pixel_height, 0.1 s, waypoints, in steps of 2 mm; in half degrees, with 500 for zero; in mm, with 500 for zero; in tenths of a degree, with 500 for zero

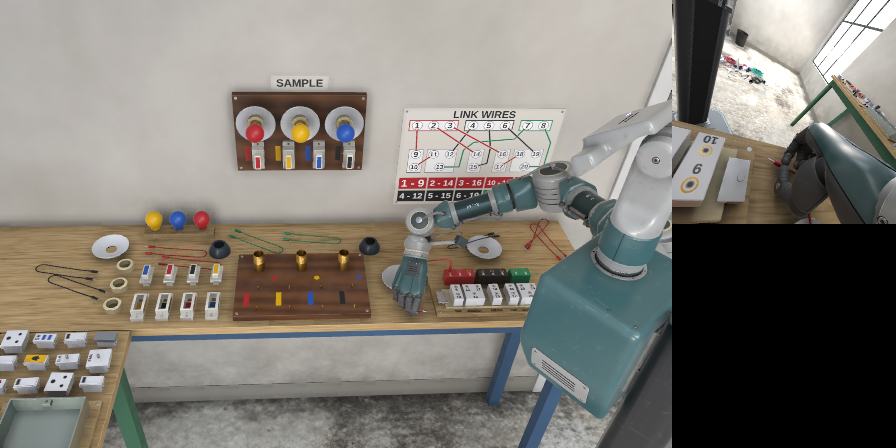R 229 1067 993, 5 99 -12, -30 -11 -95, 0, tips 18 38 105, 19 52 107, 7 43 69, -10 40 61, -21 39 55. Base. Camera 1916, 2 63 78, 100 -3 0

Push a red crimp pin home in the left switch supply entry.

R415305436501501501500t504527481i506476480m500500496r500500497l500500498 B500500500
